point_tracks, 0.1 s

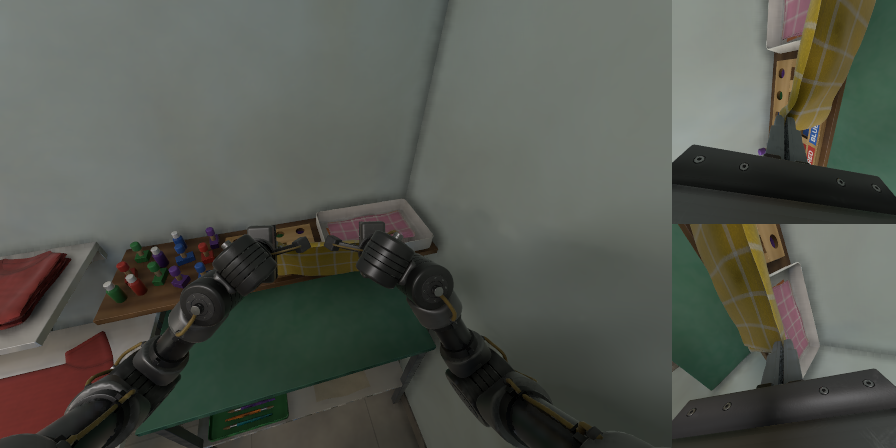R 70 45 623, -4 -5 100, -3 -100 -5, 2. L -150 54 613, -4 -5 100, 3 100 5, 3. Base. Head 0 41. Camera 1644, 0 -75 -66
0: (373.2, 249.5, 0.503)
1: (363.9, 246.3, 0.623)
2: (363.7, 237.1, 0.622)
10: (259.2, 254.2, 0.493)
11: (272.2, 250.2, 0.613)
12: (271.8, 240.7, 0.612)
base: (0.000, 0.000, 0.000)
head: (0.001, 0.722)

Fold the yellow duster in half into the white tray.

0: (380.3, 237.8, 0.503)
1: (369.7, 236.6, 0.623)
2: (369.5, 226.6, 0.622)
10: (266.7, 242.2, 0.493)
11: (278.2, 239.9, 0.614)
12: (277.7, 229.8, 0.612)
base: (0.000, 0.000, -0.001)
